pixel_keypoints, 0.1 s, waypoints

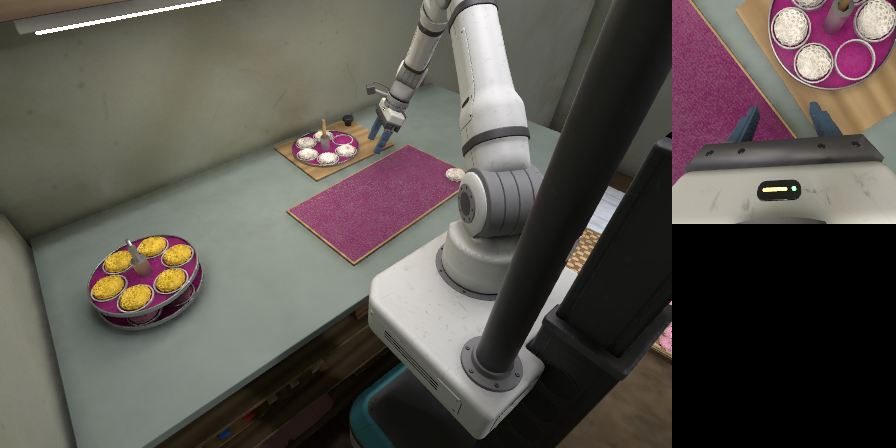R 119 -249 1172, -39 72 57, -14 -66 73, 73. Base. Camera 1469, -4 -74 -67

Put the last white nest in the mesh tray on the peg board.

R568328489552392489544369489 B500500500
